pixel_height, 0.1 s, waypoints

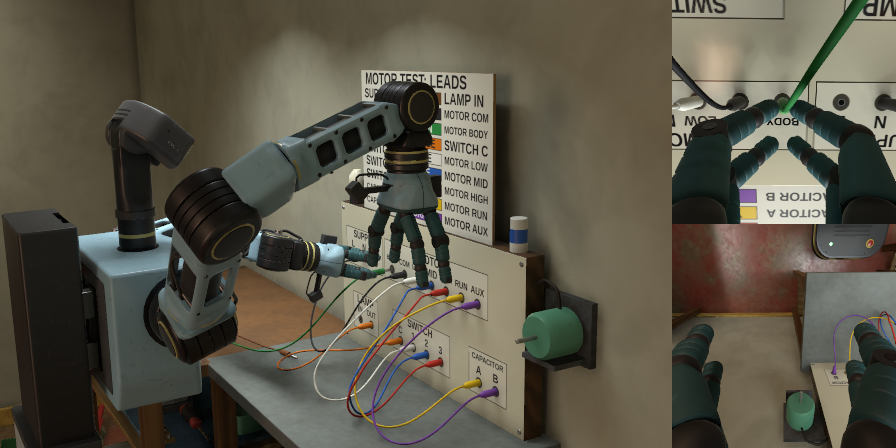R 90 308 1182, 0 100 0, -46 0 89, 112, tips 19 -66 131, 19 66 131, -19 66 131, -19 -66 131. L 56 458 1777, 86 26 45, -47 0 88, 8, tips 18 12 131, 19 -12 131, -19 -13 131, -19 11 131. Base. Camera 691, -1 20 98, 100 3 0

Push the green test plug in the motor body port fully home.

R407264383500500500500i500500500m500500500r500500500 L368264233502500497493t500497500i500502500m500504500r500495500 B500500499
